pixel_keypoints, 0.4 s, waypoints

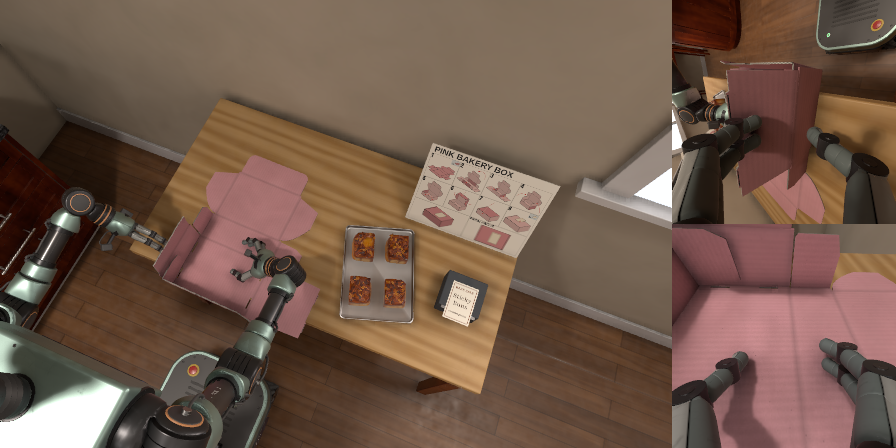R -293 105 1451, -71 -12 69, 40 -88 27, 80, tips 0 -48 146, 12 46 147, -12 50 146. L -512 59 1339, 64 50 58, -66 -2 75, 50, tips 0 34 146, 12 -32 147, -12 -33 146. Base. Camera 2208, 1 -37 -93

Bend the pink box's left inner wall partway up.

R429562507399572508413534507t500501500i500501500m500497501 L264502516301529517309531511t500500500i500499500m500500500 B500500500
